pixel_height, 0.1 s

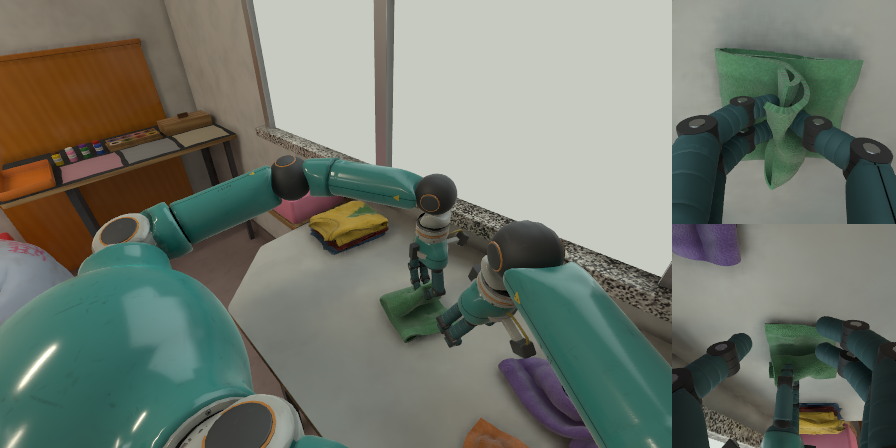R 189 470 367, 0 94 34, -96 10 -28, 50, tips 0 -34 145, 12 33 146, -12 33 146. L 152 536 517, 0 100 -1, 28 -1 -96, 5, tips 0 11 143, 12 -11 146, -12 -12 146. Base. Camera 598, -4 56 83, 100 8 0

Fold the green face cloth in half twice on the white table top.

R471325128500500500499t500500500i500500500m500500500 L426290063500500500495t500493497i500506498m500506497
